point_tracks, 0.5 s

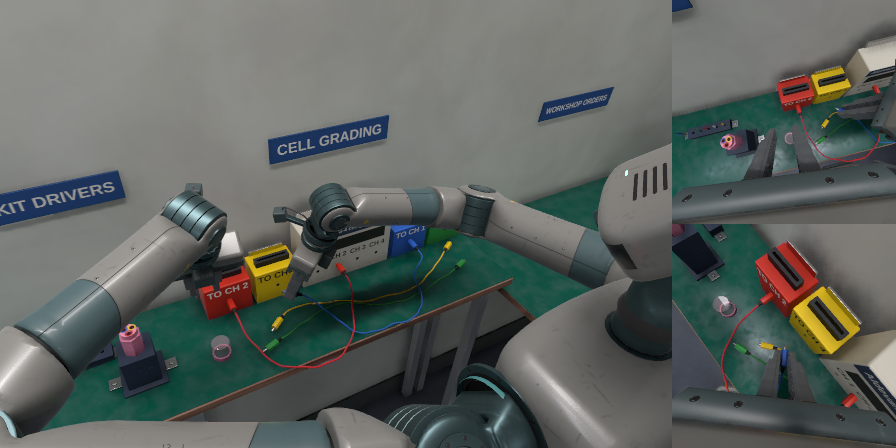R -95 145 1023, -34 68 65, 32 -57 76, 13. L -239 111 848, -19 43 88, 93 -20 30, 29. Camera 820, 3 -79 -61
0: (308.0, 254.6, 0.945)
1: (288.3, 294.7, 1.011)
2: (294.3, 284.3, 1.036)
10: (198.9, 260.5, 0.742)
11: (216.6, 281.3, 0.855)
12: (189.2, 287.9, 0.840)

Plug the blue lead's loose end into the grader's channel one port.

0: (328.0, 258.4, 0.956)
1: (309.1, 288.3, 1.041)
2: (315.5, 283.8, 1.053)
10: (199.0, 260.5, 0.742)
11: (216.6, 281.3, 0.855)
12: (189.3, 287.9, 0.840)
